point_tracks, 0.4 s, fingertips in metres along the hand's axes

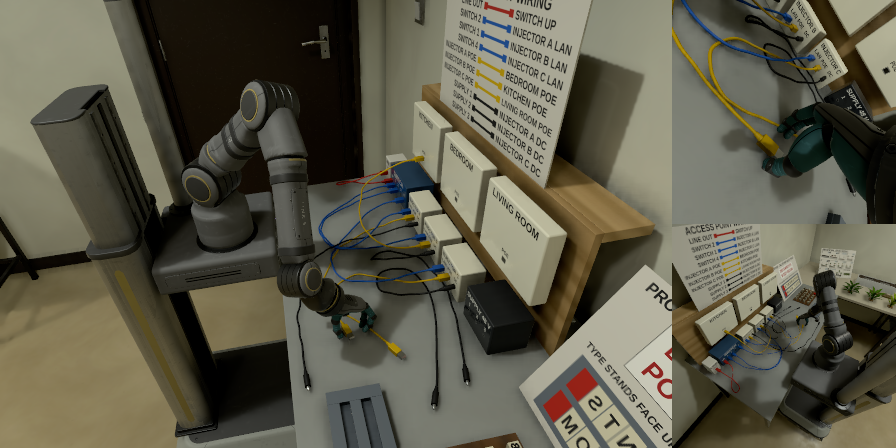R 33 223 879, 4 85 53, 90 -25 34, 41, tips 13 12 104, 20 66 105, 5 67 105. Base. Camera 1455, -7 -81 -58
0: (350.0, 285.1, 0.816)
1: (337.7, 333.9, 0.869)
2: (363.7, 323.9, 0.890)
3 thumb: (0.013, 0.012, 0.104)
4 index: (0.020, 0.066, 0.105)
5 middle: (0.005, 0.067, 0.105)
base: (0.000, 0.000, 0.000)

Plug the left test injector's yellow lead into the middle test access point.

0: (348.2, 281.4, 0.825)
1: (336.1, 329.8, 0.878)
2: (361.9, 320.0, 0.900)
4 index: (0.020, 0.066, 0.106)
